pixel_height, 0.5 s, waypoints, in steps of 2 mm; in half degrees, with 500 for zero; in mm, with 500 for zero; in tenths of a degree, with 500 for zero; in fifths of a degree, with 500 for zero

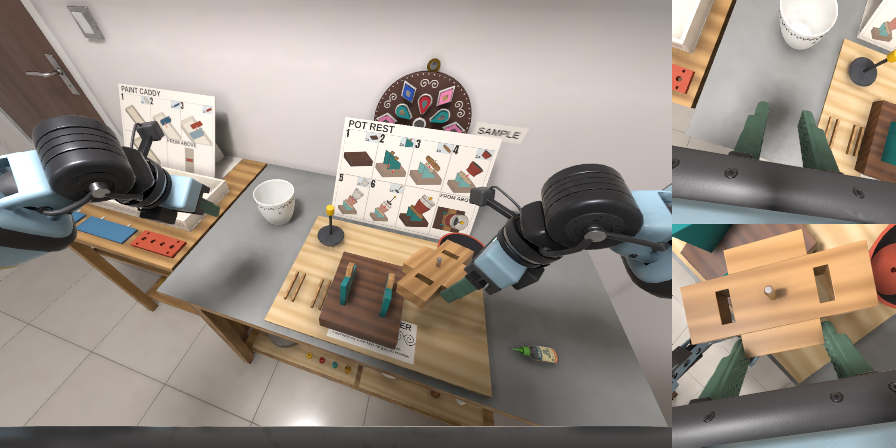R 217 384 223, -25 96 12, 74 11 66, 71. L -254 330 348, 10 85 52, 98 0 -19, 31. Base. Head 0 47. Camera 1344, 0 73 68, 100 0 0

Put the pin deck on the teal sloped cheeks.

R414261482478558489490 L202208507 B500500500
